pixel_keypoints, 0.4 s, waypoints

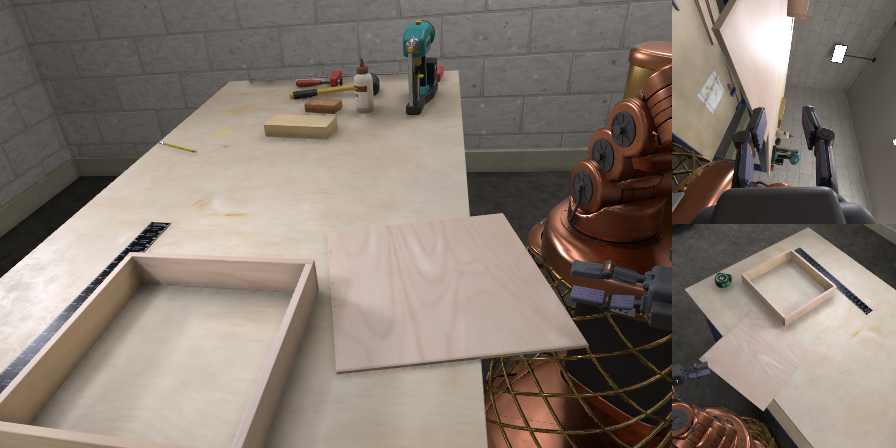R 366 87 761, -83 -12 54, -27 -76 -59, 42. Camera 557, -10 -85 -52

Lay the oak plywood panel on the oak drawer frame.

R839638532743633512749585518
